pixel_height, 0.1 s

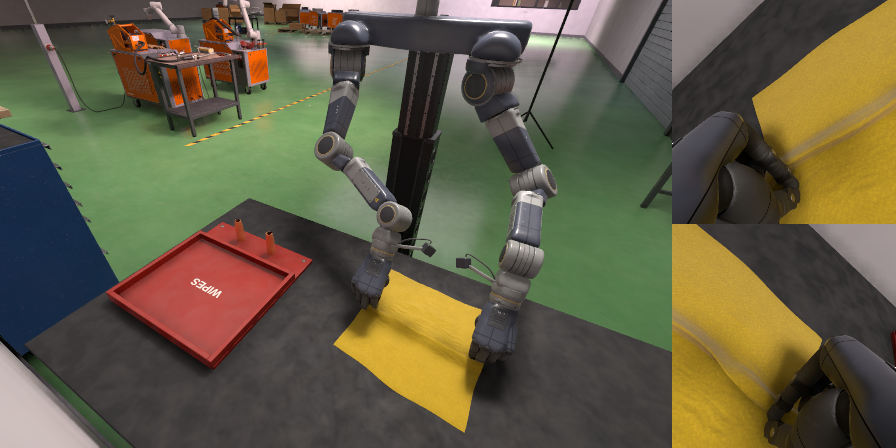R 111 639 513, 1 100 0, -50 1 -86, 0, tips 14 28 124, 19 39 121, 7 44 70, -10 40 62, -21 40 56. L 325 640 386, -1 100 -1, 51 1 86, 0, tips 14 -37 123, 18 -46 124, 6 -45 63, -10 -43 56, -22 -42 51. Base. Camera 654, 2 59 80, 100 -3 0

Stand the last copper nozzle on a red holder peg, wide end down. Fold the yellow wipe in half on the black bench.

R372307013500500500500t503523493i502489494m500500499r500501499l500500500 L473354013500500500500t503481492i503518490m500500500r500500500l501501500 B500500500
